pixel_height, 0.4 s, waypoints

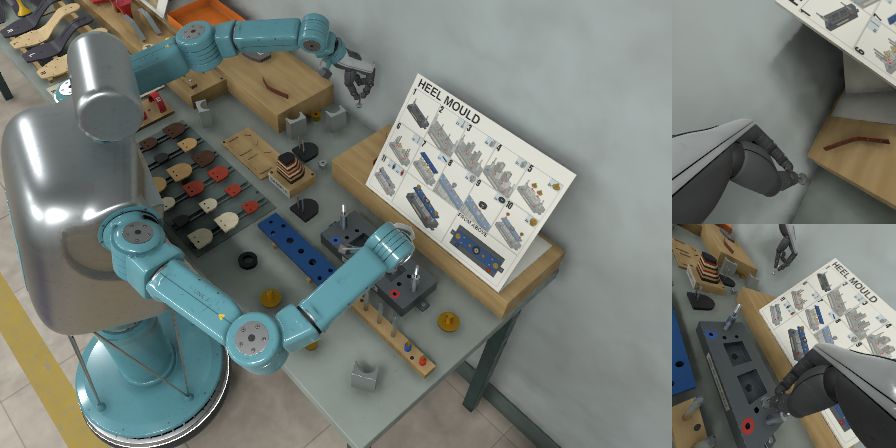R 119 1041 742, 1 100 3, 40 -3 92, 0, tips 15 39 125, 16 56 126, 6 43 73. L 56 991 1229, 3 100 1, -95 3 -30, 0, tips 16 -39 124, 16 -56 125, 6 -44 70. Base. Camera 1176, 0 78 63, 100 1 0

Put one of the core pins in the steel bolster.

R391257075500511500501t500503499i500498499m500500500 L359094185500500500500t500496499i500503499m500500499
